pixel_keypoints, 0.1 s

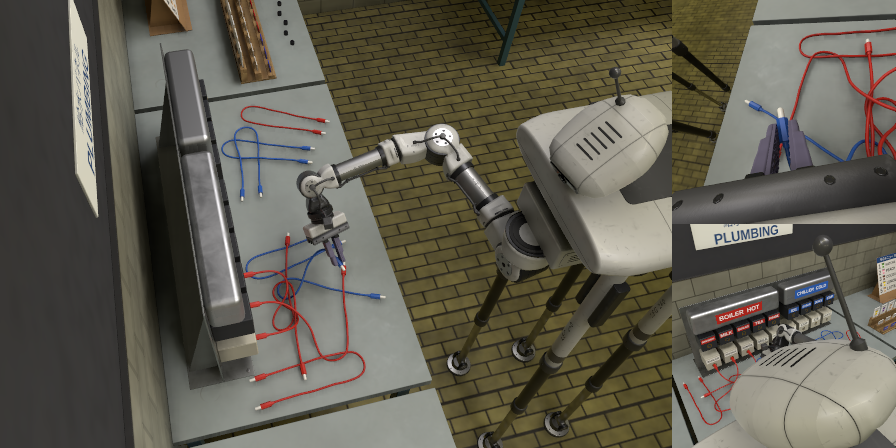R 5 96 1779, 33 90 30, -85 42 -33, 12. Base. Camera 1640, 3 -57 -82

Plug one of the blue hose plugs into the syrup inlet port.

R480471515490533509483535513 B500500500
